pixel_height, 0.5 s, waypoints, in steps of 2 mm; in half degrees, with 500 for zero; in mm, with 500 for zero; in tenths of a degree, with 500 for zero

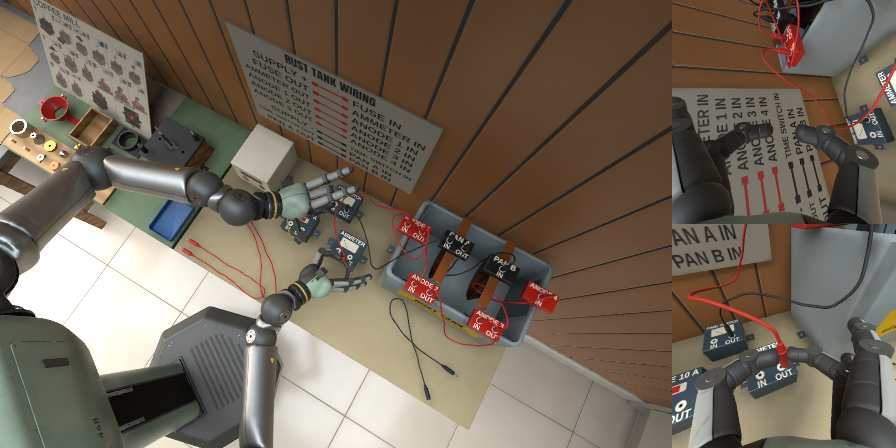R 19 1076 198, 73 35 59, 64 -3 -77, 5, tips 0 -14 128, 23 78 145, 0 9 132, -23 78 145. L -3 888 303, 88 42 21, -40 90 -16, 22, tips 0 21 129, 23 -102 129, 0 -19 130, -23 -102 130. Base. Camera 1969, -1 96 27, 100 1 0

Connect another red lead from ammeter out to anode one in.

R351251434507501508495t500511493i500500500m500481487r500499499 L335199541501500500499t500500500i500499500m500499500r500500500 B500500499
